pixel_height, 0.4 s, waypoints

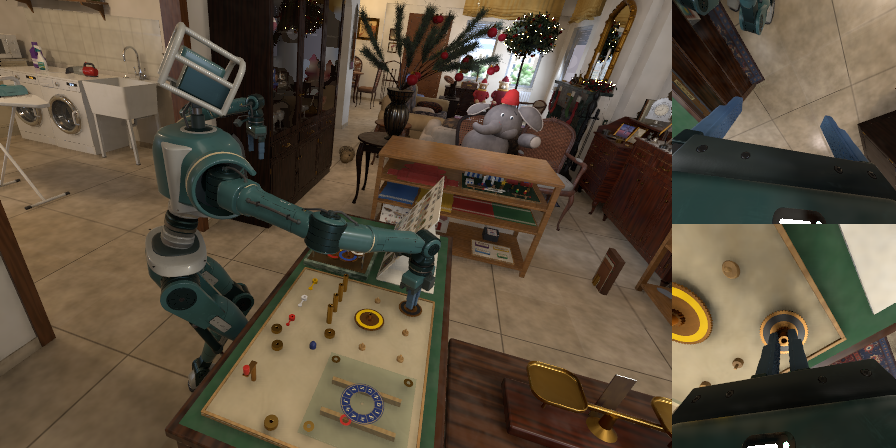R 285 674 800, 1 100 1, 67 -1 74, 13. L -308 472 1482, 0 100 -1, -53 0 84, 110. Base. Camera 714, 4 47 88, 100 -9 0

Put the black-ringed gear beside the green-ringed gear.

R411300048500500500487 L255151242 B500500500
